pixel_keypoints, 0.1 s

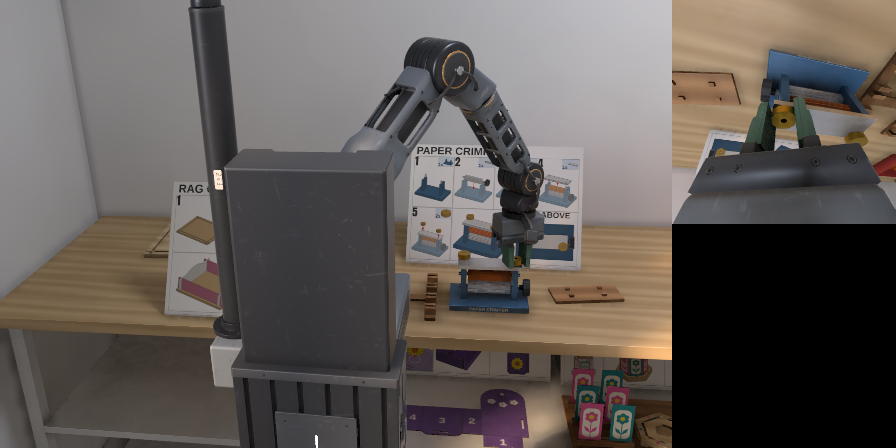R 387 76 1604, 4 93 37, -98 12 -19, 26. Base. Camera 799, -4 -93 -37

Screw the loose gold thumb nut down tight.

R681473500682552496673550504 B500500500
